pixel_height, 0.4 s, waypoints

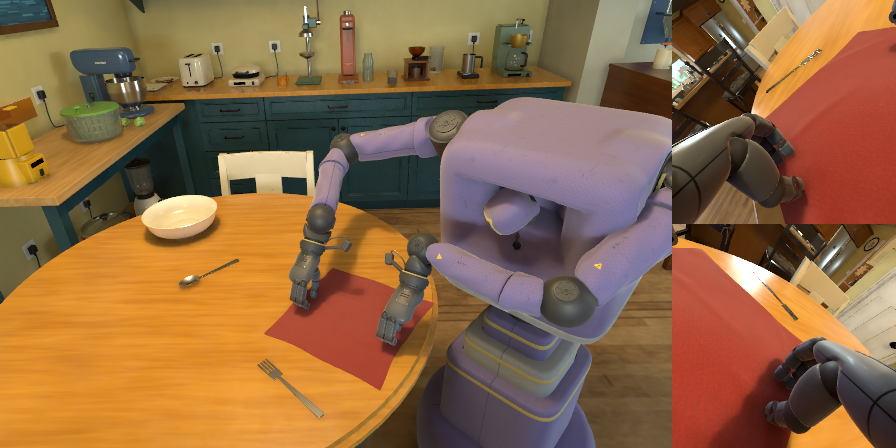R -96 684 836, 1 100 0, -55 0 -84, 27, tips 16 19 105, 26 61 106, 7 61 106. L 103 684 708, -1 100 1, 55 -1 84, 28, tips 18 -18 106, 26 -61 106, 7 -61 106. Camera 699, -2 49 87, 100 4 0

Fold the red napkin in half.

R308298010501500499487t500508501i500493500m500493500 L393333011499499500487t498493500i500507500m500507500
